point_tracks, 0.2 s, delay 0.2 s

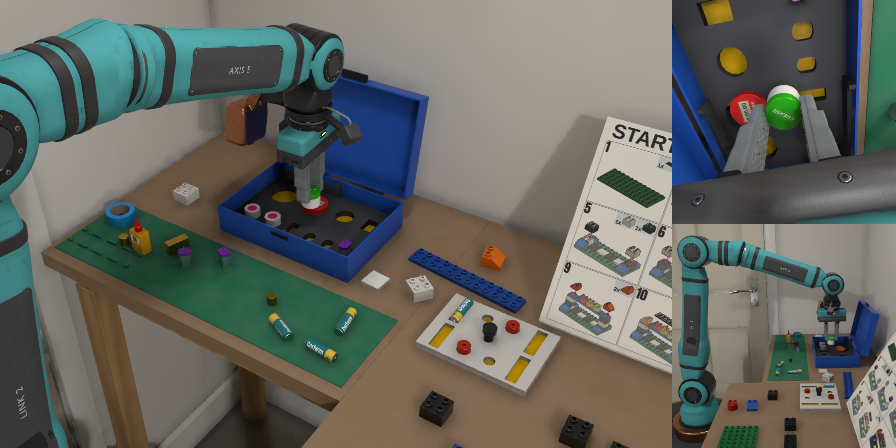R -41 -55 1272, -1 80 60, -50 51 -70, 29. Camera 1582, 0 -80 -59
0: (308.0, 121.0, 1.201)
1: (317.0, 180.6, 1.289)
2: (300.9, 195.4, 1.255)

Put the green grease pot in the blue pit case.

0: (344.0, 131.6, 1.240)
1: (349.9, 190.4, 1.324)
2: (337.2, 201.7, 1.298)
